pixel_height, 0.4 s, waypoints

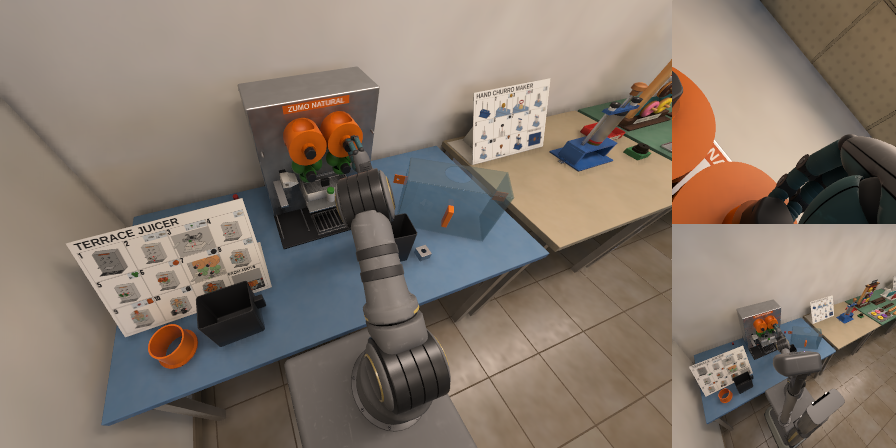R 40 448 665, -34 0 94, -9 -100 -3, 23, tips 14 19 104, 18 56 105, 3 54 105. Base. Camera 786, 0 77 64, 100 0 0

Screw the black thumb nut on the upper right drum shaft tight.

R349145337457500617485t503518495i499489497m501496499
